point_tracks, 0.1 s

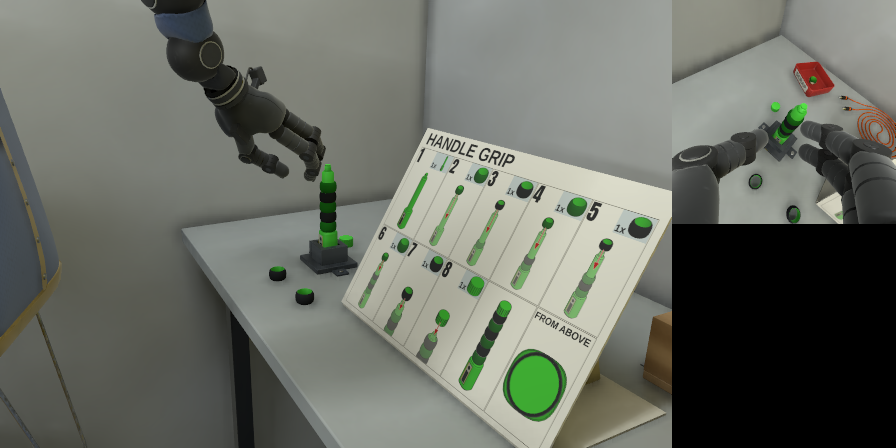R -69 -96 1036, 46 52 72, 86 -6 -51, 37, tips 0 -30 176, 15 29 178, -15 29 178. Camera 431, 0 -95 -32
0: (253.4, 119.3, 0.950)
1: (279.7, 167.0, 1.051)
2: (307.9, 163.3, 1.022)
3: (0.000, -0.030, 0.176)
4: (0.015, 0.029, 0.178)
5: (-0.015, 0.029, 0.178)

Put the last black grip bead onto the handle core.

0: (245.1, 152.3, 0.956)
1: (271.8, 197.1, 1.057)
2: (299.7, 194.4, 1.028)
5: (-0.015, 0.028, 0.178)
